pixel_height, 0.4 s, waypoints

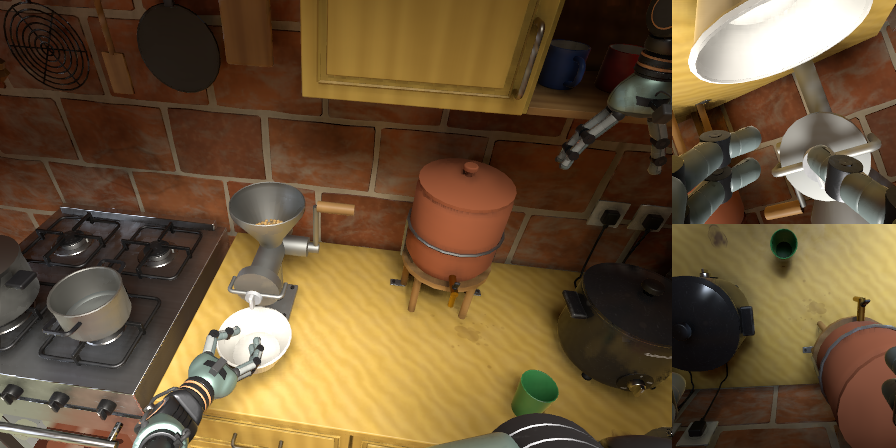R 478 334 604, 0 100 0, -99 0 14, 126, tips 0 -75 146, 12 74 147, -12 74 147. L -167 716 502, 32 29 90, -82 -39 41, 30, tips 0 24 145, 12 -23 146, -12 -23 147. Camera 874, 2 63 78, 100 -3 0

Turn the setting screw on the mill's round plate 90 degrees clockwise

R609161539500500500500 L243323188518473451499t500499500i500500500m500501500
